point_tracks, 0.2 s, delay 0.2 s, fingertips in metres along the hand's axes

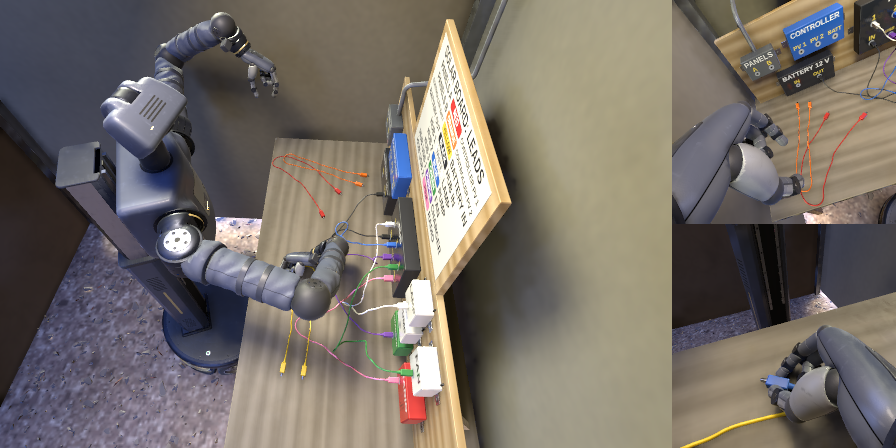R -167 191 1196, -41 86 31, -81 -50 30, 1, tips 18 35 123, 17 58 123, 6 43 67, -10 40 60, -21 40 54. L -233 -432 1191, -2 75 66, -100 3 -7, 24, tips 16 -20 125, 15 -74 126, 6 -43 74, -10 -40 66, -22 -39 59. Base. Camera 1116, 5 -56 -83
0: (298.5, 250.4, 1.159)
1: (287.2, 282.1, 1.193)
2: (282.3, 278.7, 1.200)
3 thumb: (0.018, 0.035, 0.123)
4 index: (0.017, 0.058, 0.123)
5 middle: (0.006, 0.043, 0.067)
6 ring: (-0.010, 0.040, 0.060)
7 little: (-0.021, 0.040, 0.054)
10: (260.4, 53.9, 1.112)
11: (257.7, 92.5, 1.189)
12: (271.2, 92.4, 1.192)
13 thumb: (0.016, -0.020, 0.125)
14 index: (0.015, -0.074, 0.126)
15 middle: (0.006, -0.043, 0.074)
16 ring: (-0.010, -0.040, 0.066)
17 little: (-0.022, -0.039, 0.059)
base: (0.000, 0.000, 0.000)

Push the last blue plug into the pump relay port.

0: (298.3, 250.6, 1.160)
1: (286.9, 282.3, 1.194)
2: (282.3, 279.0, 1.200)
3 thumb: (0.018, 0.061, 0.112)
4 index: (0.020, 0.033, 0.111)
5 middle: (0.007, 0.045, 0.064)
6 ring: (-0.010, 0.041, 0.057)
7 little: (-0.021, 0.041, 0.052)
10: (260.5, 53.8, 1.112)
11: (257.8, 92.4, 1.189)
12: (271.3, 92.3, 1.192)
17 little: (-0.021, -0.039, 0.060)
